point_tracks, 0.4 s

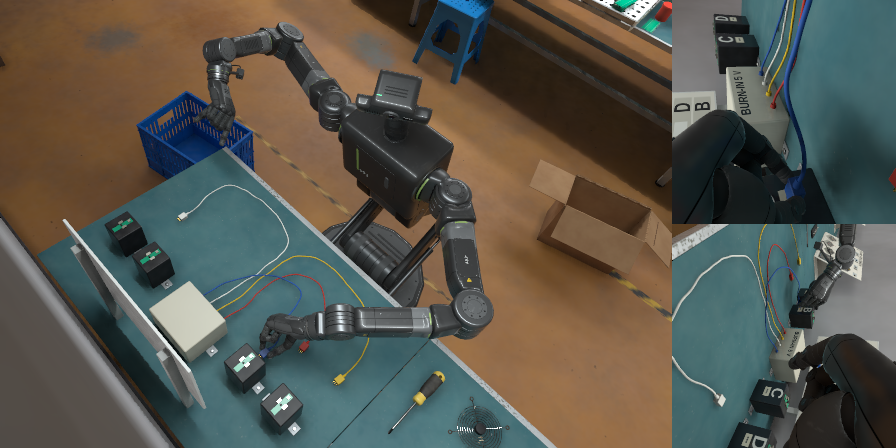R -362 -268 1396, -58 78 25, 70 63 -34, 72, tips 15 -12 123, 15 106 124, 6 43 74, -10 40 67, -22 39 60. L -170 308 1199, -58 78 25, 71 63 -32, 6, tips 15 -32 124, 16 -60 125, 6 -45 63, -10 -43 56, -22 -42 51. Base. Camera 1221, 11 -57 -82
0: (231.0, 94.2, 1.366)
1: (199.3, 120.5, 1.412)
2: (218.8, 138.5, 1.380)
3: (0.015, -0.012, 0.123)
4: (0.015, 0.106, 0.124)
5: (0.006, 0.043, 0.074)
6: (-0.010, 0.040, 0.067)
7: (-0.022, 0.039, 0.060)
10: (293.0, 312.5, 1.169)
11: (269.5, 351.9, 1.195)
12: (262.6, 344.5, 1.203)
13: (0.015, -0.032, 0.124)
14: (0.016, -0.060, 0.125)
15: (0.006, -0.045, 0.063)
16: (-0.010, -0.043, 0.056)
17: (-0.022, -0.042, 0.051)
base: (0.000, 0.000, 0.000)

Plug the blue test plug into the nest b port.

0: (231.0, 94.1, 1.366)
1: (199.4, 120.5, 1.412)
2: (218.9, 138.4, 1.380)
7: (-0.021, 0.039, 0.060)
10: (291.0, 314.0, 1.166)
11: (266.7, 352.6, 1.193)
12: (261.4, 346.8, 1.199)
13: (0.017, -0.046, 0.120)
14: (0.018, -0.047, 0.121)
16: (-0.010, -0.044, 0.055)
17: (-0.021, -0.041, 0.051)
